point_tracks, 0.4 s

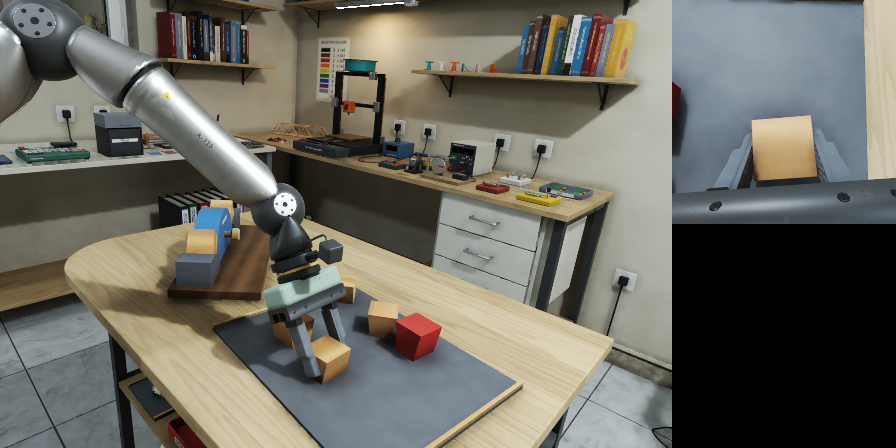R -13 191 624, 31 95 -4, -68 19 -71, 49. Base. Camera 406, 6 -95 -32
0: (299.5, 277.0, 0.629)
1: (342.1, 348.2, 0.649)
2: (308.1, 368.3, 0.600)
base: (0.000, 0.000, 0.000)

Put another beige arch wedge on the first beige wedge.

0: (299.3, 272.9, 0.628)
1: (339.7, 345.7, 0.644)
2: (310.5, 362.6, 0.602)
